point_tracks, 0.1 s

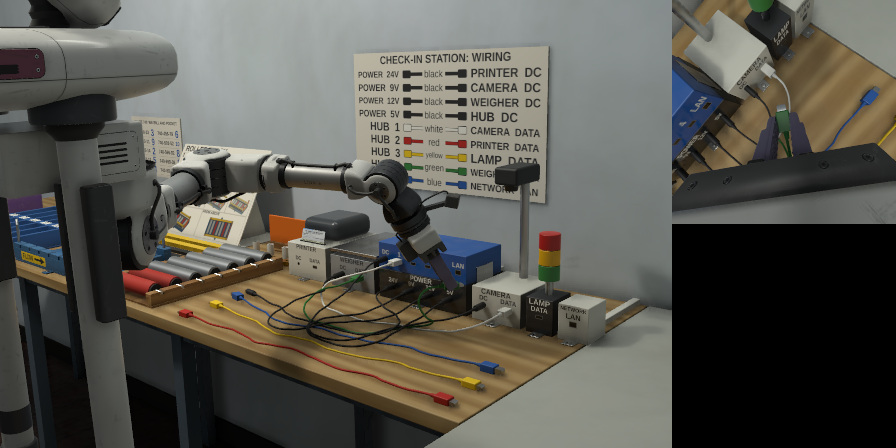R 208 106 1431, 53 81 26, 14 21 -97, 17. Base. Camera 523, -4 -98 -21
0: (414.6, 227.8, 1.401)
1: (444.5, 277.2, 1.449)
2: (450.1, 282.9, 1.414)
base: (0.000, 0.000, 0.000)

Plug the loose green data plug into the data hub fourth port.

0: (408.1, 225.1, 1.411)
1: (436.5, 274.3, 1.460)
2: (441.0, 277.1, 1.442)
